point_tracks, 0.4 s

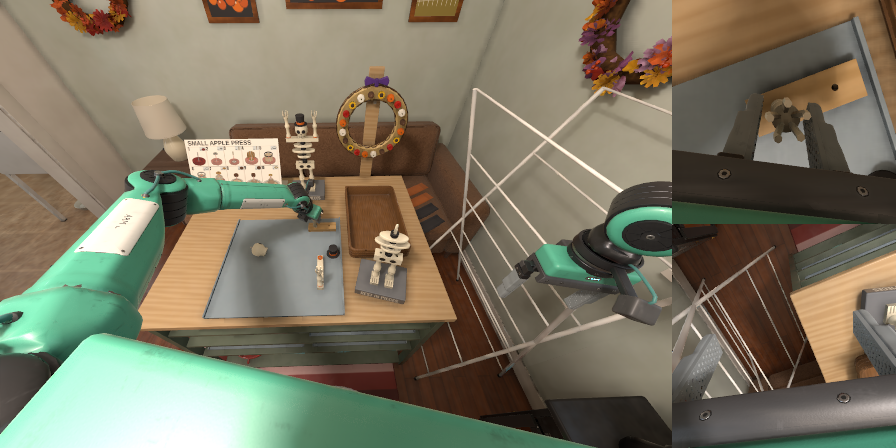R 380 135 421, 0 68 73, -98 -14 13, 110. L -90 -22 939, 20 34 92, 88 36 -32, 34. Base. Head 11 47. Camera 746, 0 -68 -73
0: (590.7, 258.9, 0.333)
1: (575.9, 301.1, 0.413)
2: (500.1, 288.9, 0.429)
10: (304.2, 206.0, 0.829)
11: (319.0, 220.0, 0.930)
12: (308.0, 215.4, 0.948)
base: (0.000, 0.000, 0.000)
head: (0.188, 0.820)

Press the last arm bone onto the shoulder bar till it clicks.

10: (304.2, 205.8, 0.828)
11: (316.4, 218.7, 0.934)
12: (310.6, 216.3, 0.943)
head: (0.187, 0.820)
